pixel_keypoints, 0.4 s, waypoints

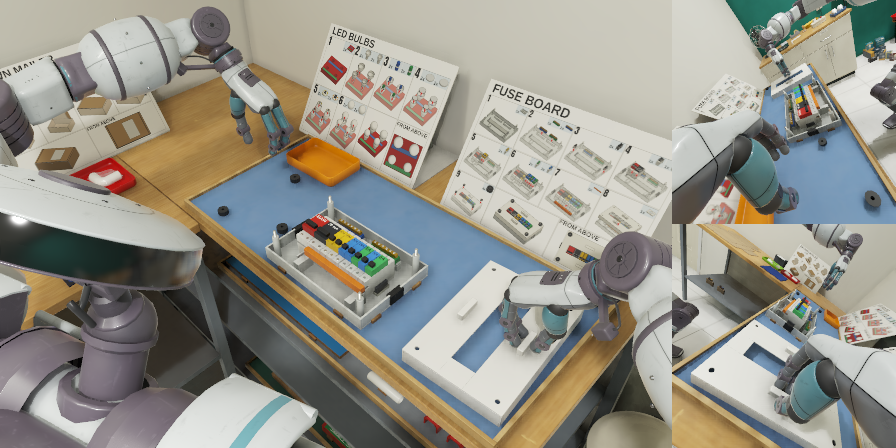R 317 189 921, 6 76 65, -73 -41 55, 10, tips 21 42 154, 34 72 155, 9 72 155. L -165 -184 1237, 6 76 65, -85 -30 43, 56, tips 21 -19 153, 34 -96 154, 9 -96 154. Camera 824, -6 -76 -65

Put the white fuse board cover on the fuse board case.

R702596500695674503684664497t503529489i497485494m499487493 L417302500411368501440382499t500500500i500500500m500500500
